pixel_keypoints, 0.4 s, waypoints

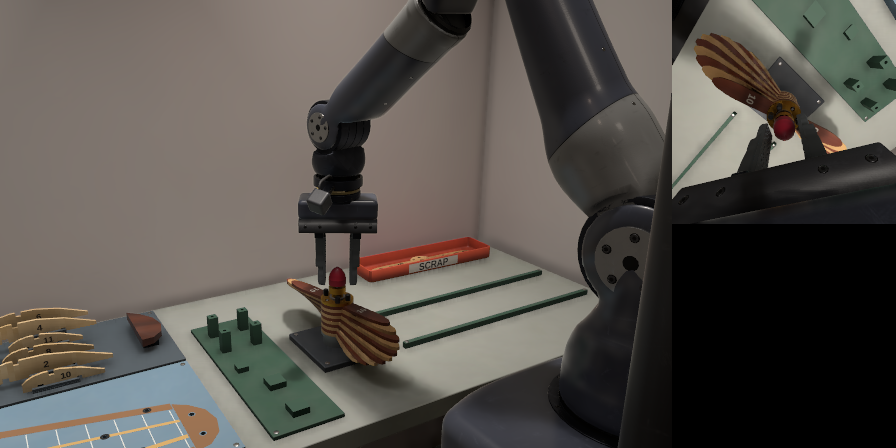R 2 76 943, 0 95 31, -100 -1 1, 35. Base. Camera 476, 0 -95 -30

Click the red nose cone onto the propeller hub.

R501446496531563496470563496 B500500500
